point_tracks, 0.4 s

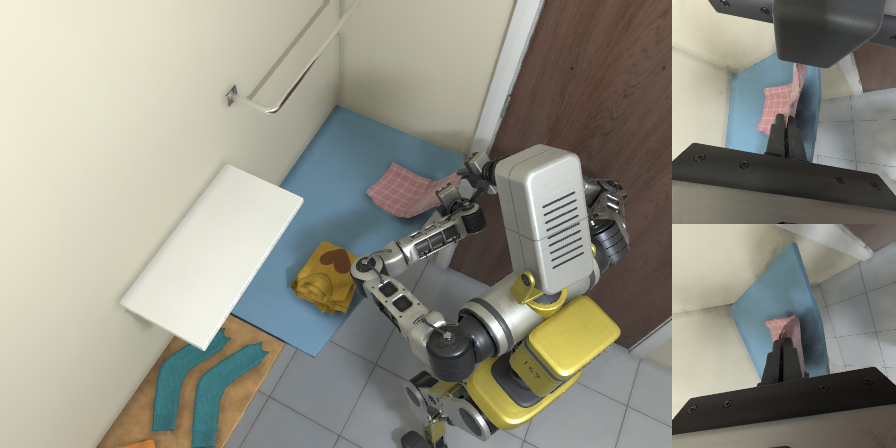R 359 -142 1697, -42 -6 90, 59 74 32, 2. L 294 -78 1665, -19 -31 93, 53 76 36, 2. Base. Camera 1554, 0 -50 -86
0: (489.5, 172.1, 1.588)
1: (459.6, 169.8, 1.693)
2: (463.7, 175.8, 1.700)
10: (457.2, 207.3, 1.553)
11: (442.7, 197.9, 1.669)
12: (439.0, 191.7, 1.661)
base: (0.000, 0.000, 0.000)

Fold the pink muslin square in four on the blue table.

0: (487.2, 162.9, 1.567)
1: (459.0, 164.1, 1.676)
2: (464.0, 170.5, 1.681)
10: (455.1, 199.4, 1.533)
11: (442.6, 192.6, 1.650)
12: (438.7, 187.0, 1.644)
